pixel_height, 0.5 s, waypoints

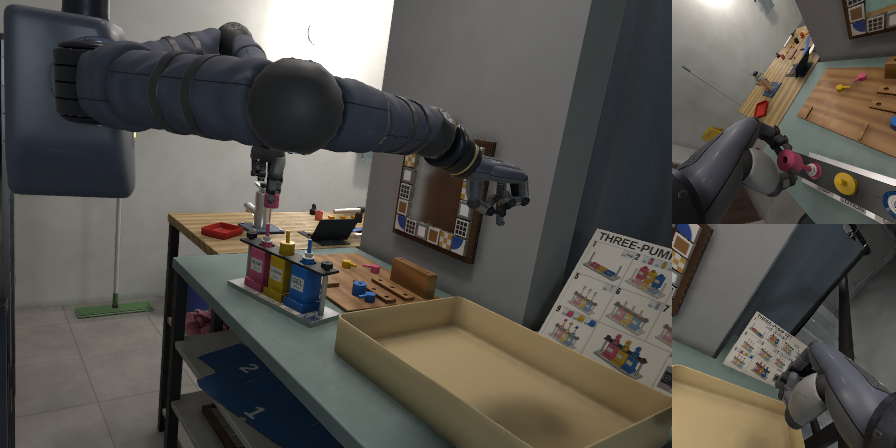R 298 160 889, 39 90 18, 83 -43 36, 0, tips 21 44 80, 18 47 124, 6 44 75, -10 40 66, -22 39 60. L -117 225 1204, 0 100 0, 5 0 -100, 26, tips 15 -26 124, 24 -67 125, 6 -67 125, -10 -42 56, -22 -42 51. Base. Camera 456, 3 22 97, 99 -12 0

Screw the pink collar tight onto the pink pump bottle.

R500218296t500500500i500501501m500500500r500500500l500499500 L271196227500500500485t502489497i499505498m500505499r500500500l500500500 B500500500
